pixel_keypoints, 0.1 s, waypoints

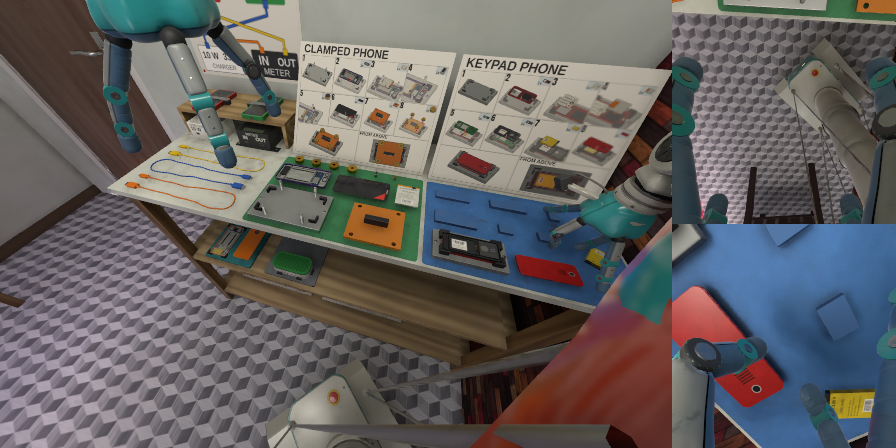R 462 42 446, -1 61 79, 100 6 -4, 36, tips 0 -25 123, 90 0 114, 0 25 123, -93 0 111. L -137 -109 241, 0 64 77, 85 -40 33, 126, tips 0 73 123, 73 0 123, 0 -73 123, -73 0 123. Base. Camera 417, 0 -64 -77

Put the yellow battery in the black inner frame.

R832477503747528520778545485t500500500i505500495m500500500r497500497 L295110501 B500500500
